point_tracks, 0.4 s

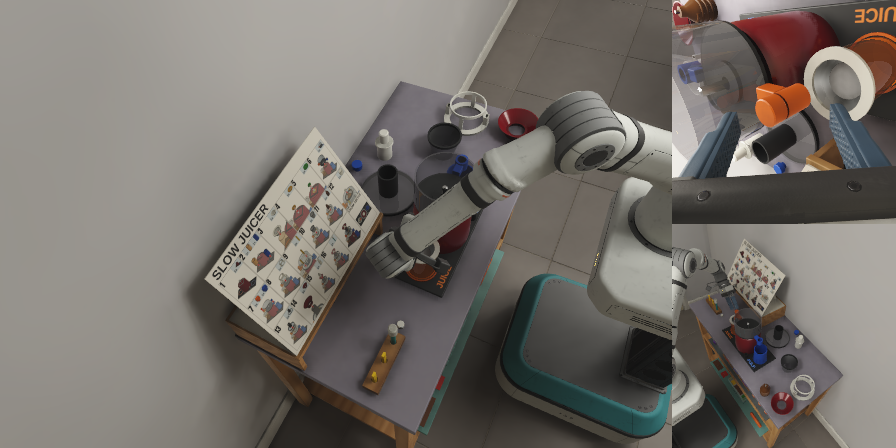R 193 22 1110, 42 -16 89, -26 92 29, 70. Camera 1177, -12 -53 -84
0: (404.8, 243.1, 1.003)
1: (426.8, 214.0, 1.097)
2: (414.2, 250.7, 1.123)

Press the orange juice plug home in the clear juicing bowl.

0: (402.5, 258.4, 1.044)
1: (426.7, 216.4, 1.109)
2: (418.2, 248.3, 1.159)
